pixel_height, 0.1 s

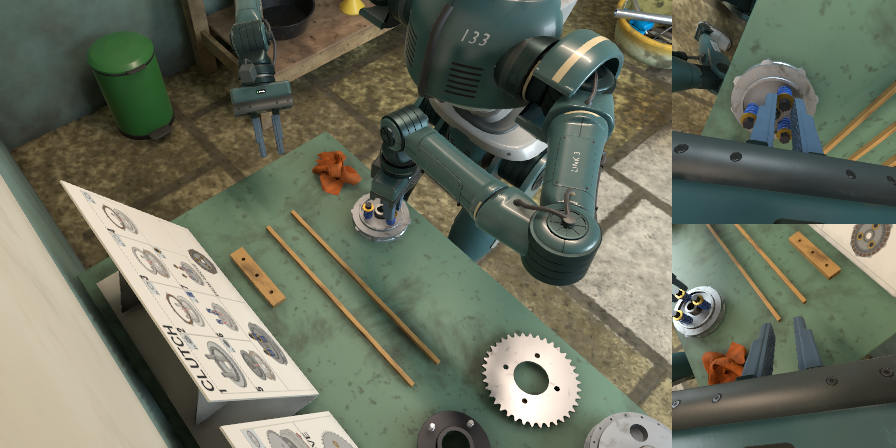R -121 769 725, 18 65 -74, -97 1 -23, 22. L 108 827 629, -1 100 -1, -53 -1 -85, 17. Base. Camera 889, 0 81 58, 100 0 0

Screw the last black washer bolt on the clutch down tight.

R271148121 L392207063500501500505 B500500500
